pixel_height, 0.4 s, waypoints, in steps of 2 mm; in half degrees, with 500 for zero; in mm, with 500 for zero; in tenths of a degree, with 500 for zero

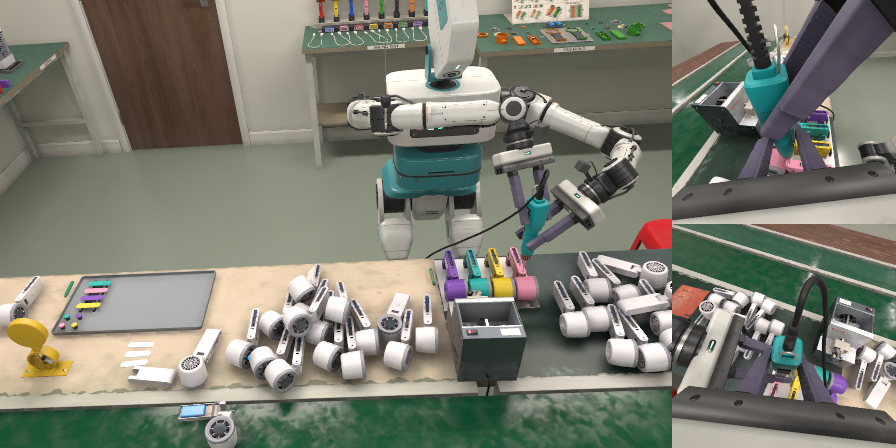R 422 772 985, 17 80 -58, -97 2 -25, 45. L 413 839 986, -81 54 -22, -26 0 97, 38. Base. Camera 1752, -4 61 79, 100 6 0

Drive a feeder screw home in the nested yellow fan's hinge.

R535216491500499499490 L525238456500501500490 B500500500
